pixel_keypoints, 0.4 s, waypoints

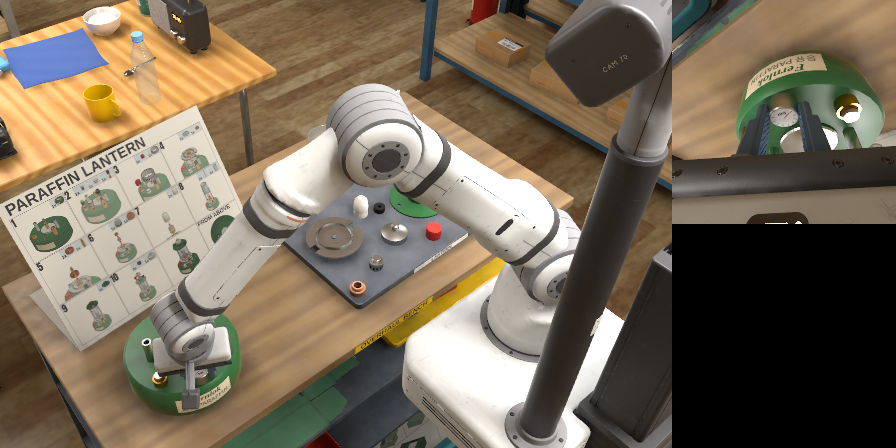R -223 241 1168, -6 49 87, -98 15 -16, 29. Base. Camera 1074, 0 -72 -69

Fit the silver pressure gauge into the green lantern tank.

R355681500381712501346723499 B500500500
